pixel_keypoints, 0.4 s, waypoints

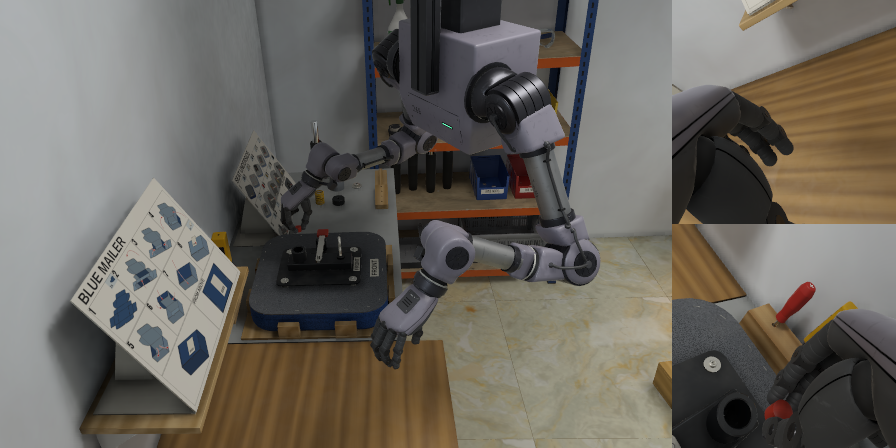R -111 9 1754, 6 85 53, -93 25 -28, 9, tips 14 34 124, 21 58 125, 5 58 125, -12 43 56, -28 40 51. L 124 239 1163, 7 85 53, 89 -29 35, 60, tips 15 -9 125, 24 -85 126, 5 -85 125, -14 -85 122, -36 -85 110. Base. Camera 1143, -7 -85 -52

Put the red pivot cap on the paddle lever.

R471458490477509491472514490t501514496i499492497m500493496r500500500l500500500 L560608500578669499545690501t500500500i500500500m500500500r500500500l500500500 B500500500
